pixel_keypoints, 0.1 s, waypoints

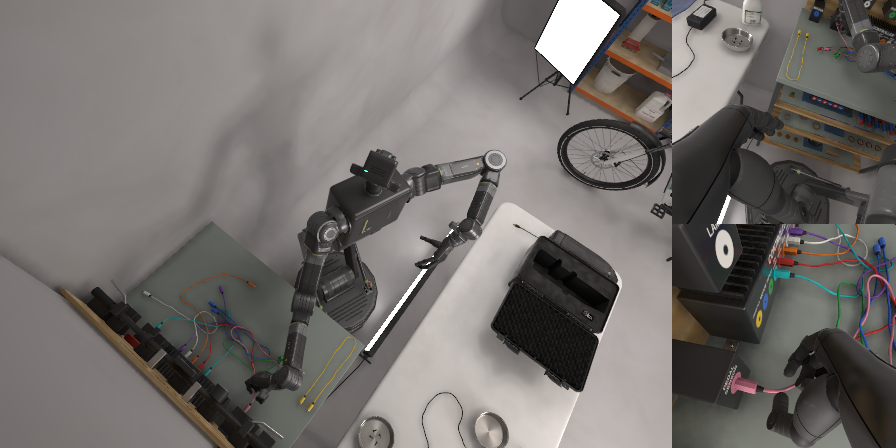R -309 653 1508, -31 85 42, -74 -50 45, 9, tips 17 30 107, 18 65 108, 7 43 74, -10 40 66, -21 40 59. L 352 114 1668, -76 0 65, 21 -95 24, 96, tips 15 12 123, 21 -106 124, 4 -106 125, -13 -107 122, -28 -104 102. Base. Camera 1720, 13 -47 -87

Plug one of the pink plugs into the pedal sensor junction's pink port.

R422731506419770504412759507t501500500i500500500m500501500r500500500l499500498 L610541499585519500580559500 B500500500
